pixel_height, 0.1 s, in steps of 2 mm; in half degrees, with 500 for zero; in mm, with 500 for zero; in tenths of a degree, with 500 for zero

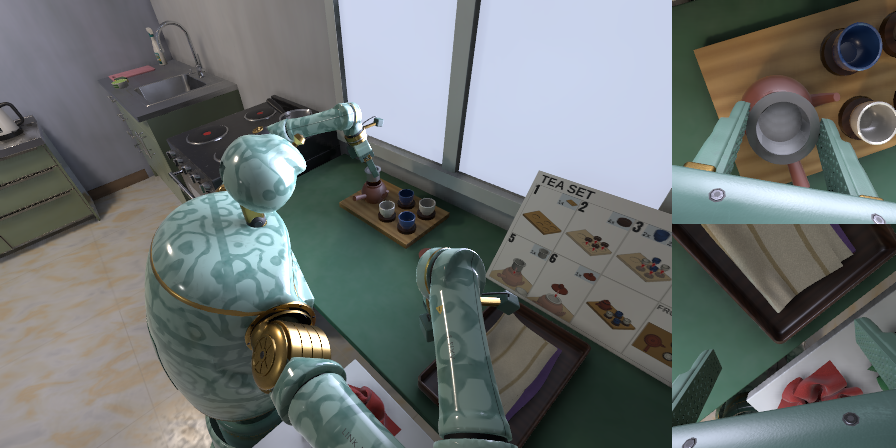R 135 578 319, 9 100 2, 19 1 -98, 110. L 55 600 1000, 34 94 4, 16 -2 -99, 55. Base. Camera 1519, -8 64 77, 99 12 0

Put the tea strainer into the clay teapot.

R448350470 L372169458500500500493 B500500500
